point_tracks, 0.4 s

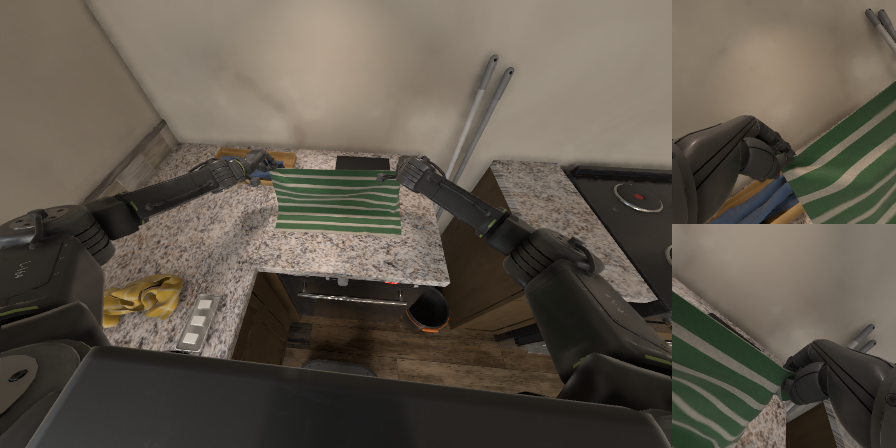R 206 -153 728, 7 32 95, 19 -93 30, 0, tips 9 47 99, 19 41 103, 3 51 106, -10 41 102, -23 43 92. L -207 -181 733, 34 17 93, -17 98 -12, 0, tips 14 -45 101, 20 -48 107, 3 -45 105, -10 -39 102, -23 -41 92. Base. Head 6 54. Camera 1605, 0 -58 -81
0: (407.2, 153.2, 0.614)
1: (398.0, 178.5, 0.725)
2: (398.7, 173.1, 0.731)
3: (0.009, 0.047, 0.099)
4: (0.019, 0.041, 0.103)
5: (0.003, 0.051, 0.106)
6: (-0.010, 0.041, 0.102)
7: (-0.023, 0.043, 0.092)
10: (245.7, 150.2, 0.622)
11: (271.0, 170.5, 0.731)
12: (272.2, 164.7, 0.734)
13: (0.014, -0.045, 0.101)
14: (0.020, -0.048, 0.107)
15: (0.003, -0.045, 0.105)
16: (-0.010, -0.039, 0.102)
17: (-0.023, -0.041, 0.092)
base: (0.000, 0.000, 0.000)
head: (0.100, 0.948)

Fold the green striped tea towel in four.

0: (402.9, 158.5, 0.652)
1: (394.9, 179.6, 0.766)
2: (395.7, 174.3, 0.770)
3: (0.017, 0.066, 0.086)
4: (0.016, 0.027, 0.096)
5: (0.004, 0.038, 0.100)
7: (-0.023, 0.044, 0.092)
10: (251.3, 154.3, 0.661)
11: (274.2, 173.4, 0.771)
12: (275.4, 167.9, 0.773)
13: (0.018, -0.068, 0.085)
14: (0.016, -0.025, 0.096)
15: (0.004, -0.036, 0.101)
